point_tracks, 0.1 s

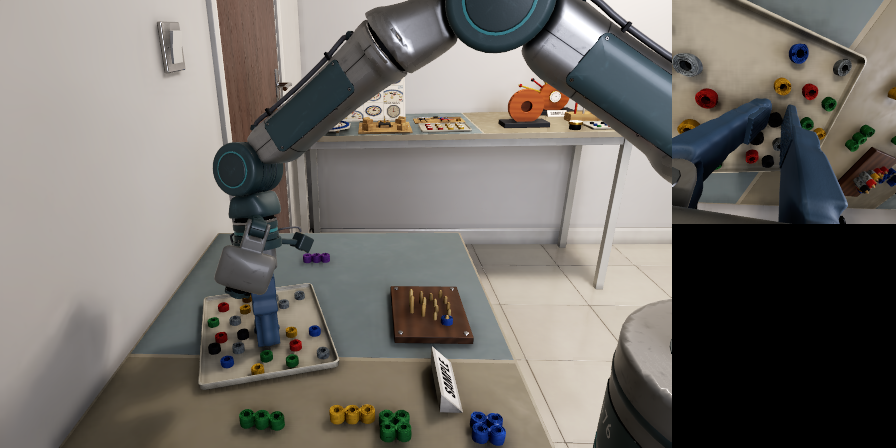R -101 166 707, 9 99 14, 20 11 -97, 17. Base. Camera 432, -3 -93 -38
0: (258.0, 255.8, 0.691)
1: (266.4, 330.7, 0.725)
2: (268.0, 339.2, 0.689)
base: (0.000, 0.000, 0.000)

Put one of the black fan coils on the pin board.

0: (257.8, 254.3, 0.690)
1: (266.4, 329.9, 0.721)
2: (267.8, 337.3, 0.690)
